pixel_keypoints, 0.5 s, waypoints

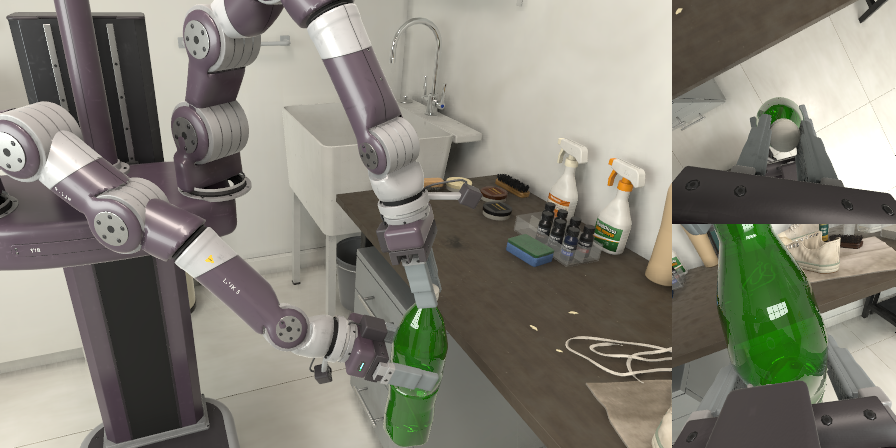R 133 213 787, 93 28 23, 9 45 -89, 81. L 134 99 730, 29 90 33, -32 41 -85, 30. Camera 1368, 3 -89 -45

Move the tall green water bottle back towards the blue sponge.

R513673496573664505592738492 L570489500588610506592590494
